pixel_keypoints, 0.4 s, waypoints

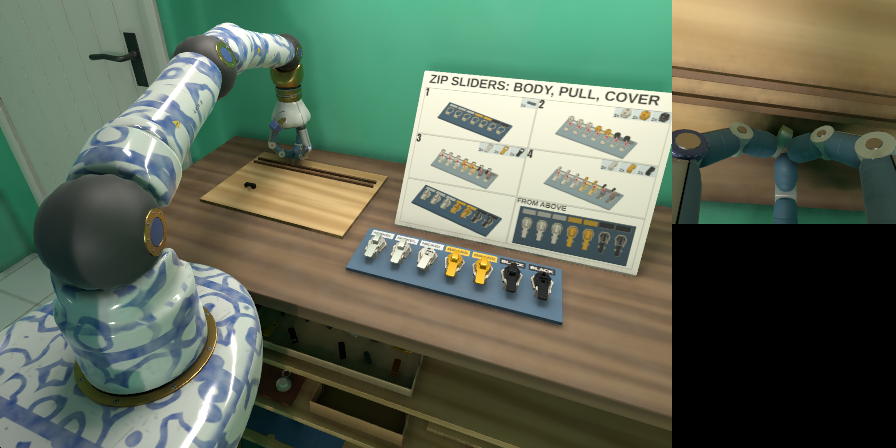R -103 -168 1082, 3 81 58, -68 -41 61, 7, tips 0 -15 133, 9 6 132, -8 6 133. Base. Camera 496, -2 -82 -57

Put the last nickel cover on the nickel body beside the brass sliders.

R464322448471396453466392449t500504498i499498499m501498498
